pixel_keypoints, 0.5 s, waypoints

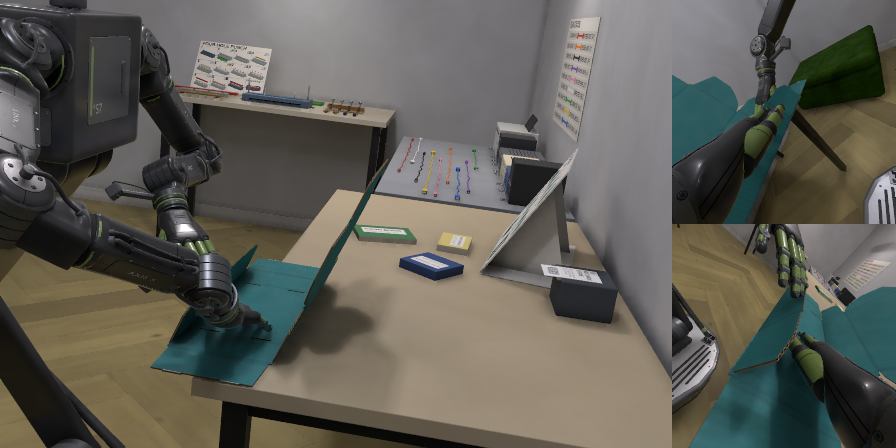R -185 221 1262, -8 92 38, 23 -36 91, 29, tips 56 104 74, 26 142 98, 4 154 101, -18 144 98, -40 121 88. L -289 110 1417, 0 100 8, -52 -7 85, 30, tips 56 -104 74, 27 -143 97, 4 -153 102, -15 -144 99, -40 -122 87. Base. Camera 1293, 11 -96 -26

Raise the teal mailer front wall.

R386617504377725501385711491t500500500i501496504m497471522r502498502l500502497 L338490503336586501344591504t500500501m500501501r493497496l500502502 B500500500
